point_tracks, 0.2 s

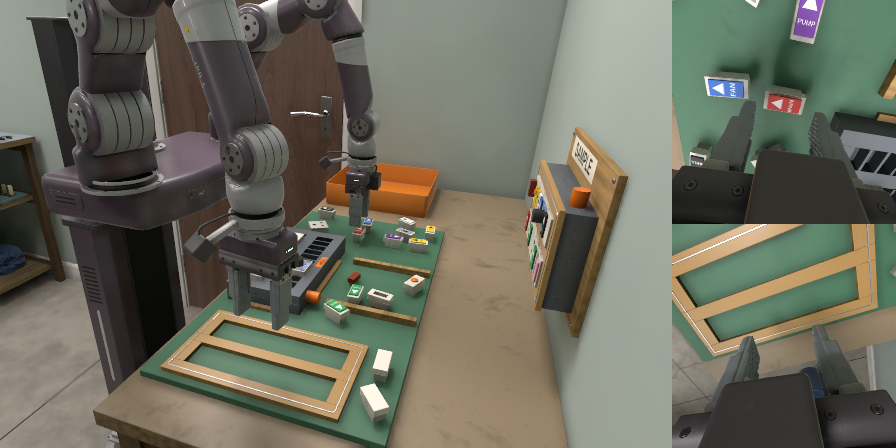R -105 121 604, -3 92 40, 89 21 -41, 55. L 56 -18 1060, -3 91 40, -32 37 -87, 55. Base. Camera 481, 3 -92 -40
0: (256.7, 231.6, 0.556)
1: (238.5, 302.1, 0.619)
2: (282.2, 317.8, 0.588)
10: (360.4, 168.4, 1.011)
11: (353.4, 221.3, 1.027)
12: (361.8, 210.3, 1.092)
base: (0.000, 0.000, 0.000)

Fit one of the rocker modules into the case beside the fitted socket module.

0: (256.8, 231.7, 0.556)
1: (238.6, 302.2, 0.619)
2: (282.4, 317.9, 0.588)
10: (360.1, 174.1, 1.016)
11: (353.1, 226.7, 1.032)
12: (361.5, 215.4, 1.097)
